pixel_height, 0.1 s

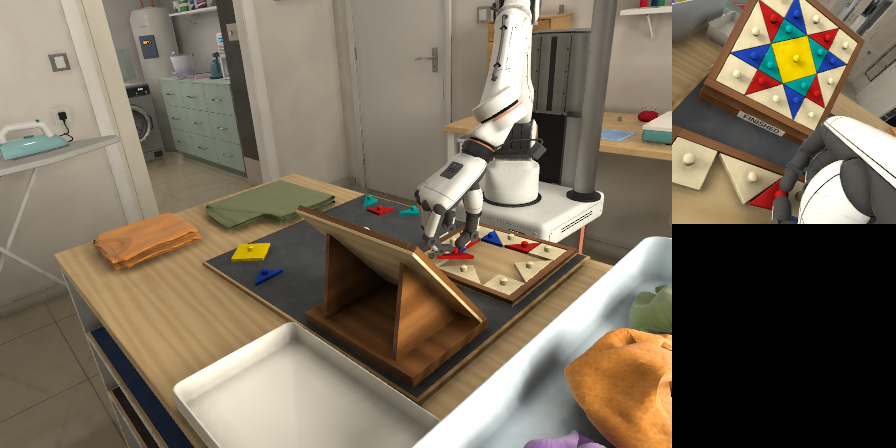R 191 464 868, 0 100 0, -90 0 -44, 0, tips 25 50 154, 26 80 156, 9 63 94, -14 60 84, -31 58 76. Base. Camera 510, -4 40 92, 99 10 0

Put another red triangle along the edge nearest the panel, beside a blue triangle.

R451254037500503500500t501503499i500497499m500500500r500499500l501500501 B500500500
